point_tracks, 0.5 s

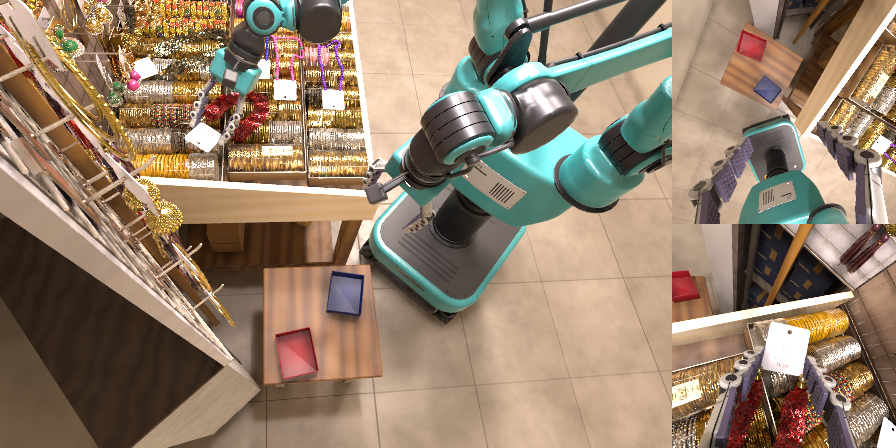R -266 -205 856, -52 70 49, -84 -53 -13, 54. L 95 -34 705, -18 30 94, -69 -72 10, 89. Camera 1617, 10 -42 -90
0: (232.0, 77.1, 0.798)
1: (225.1, 136.4, 0.861)
2: (194.3, 116.9, 0.852)
10: (413.7, 175.7, 0.592)
11: (367.5, 181.8, 0.710)
12: (410.9, 226.2, 0.699)

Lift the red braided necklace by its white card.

0: (235.1, 13.7, 0.726)
1: (239.0, 85.9, 0.781)
2: (205.6, 75.0, 0.771)
10: (407.0, 146.8, 0.573)
11: (361.3, 132.4, 0.678)
12: (383.9, 178.5, 0.696)
